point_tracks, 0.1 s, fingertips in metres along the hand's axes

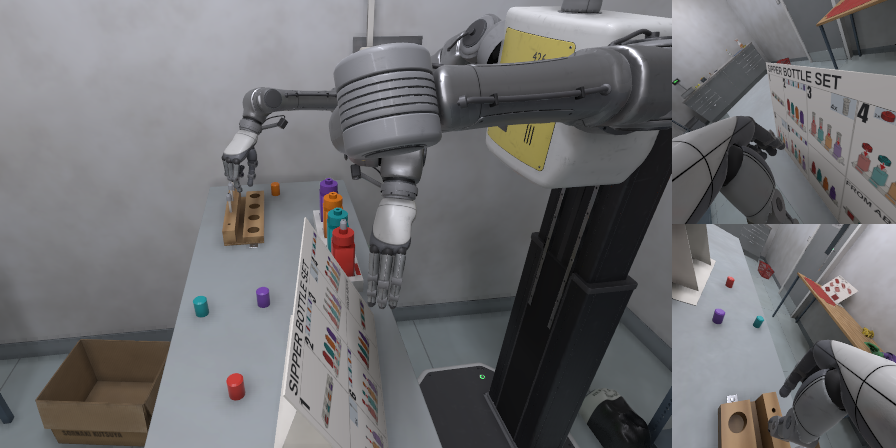R -258 -111 1220, 1 86 50, -54 43 -73, 15, tips 15 29 135, 16 73 136, 7 47 80, -11 43 71. L 82 99 788, 0 86 51, 21 -50 84, 104, tips 9 10 133, 25 -112 135, 6 -113 135, -11 -113 131. Base. Camera 696, 1 -86 -51
0: (238.8, 143.1, 1.159)
1: (248.2, 181.5, 1.232)
2: (239.7, 185.9, 1.207)
3 thumb: (0.015, 0.029, 0.135)
4 index: (0.016, 0.073, 0.136)
5 middle: (0.007, 0.047, 0.080)
6 ring: (-0.011, 0.043, 0.071)
10: (384.1, 220.6, 0.727)
11: (383.8, 257.9, 0.840)
12: (375.8, 299.1, 0.736)
13 thumb: (0.009, 0.010, 0.133)
14 index: (0.025, -0.112, 0.135)
15 middle: (0.006, -0.113, 0.135)
16 ring: (-0.011, -0.113, 0.131)
base: (0.000, 0.000, 0.000)

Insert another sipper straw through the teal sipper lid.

0: (226.8, 141.9, 1.191)
1: (236.5, 179.4, 1.264)
2: (227.2, 183.3, 1.241)
3 thumb: (0.015, 0.029, 0.134)
4 index: (0.016, 0.072, 0.135)
10: (384.0, 220.7, 0.727)
11: (383.7, 257.9, 0.840)
12: (375.7, 299.1, 0.736)
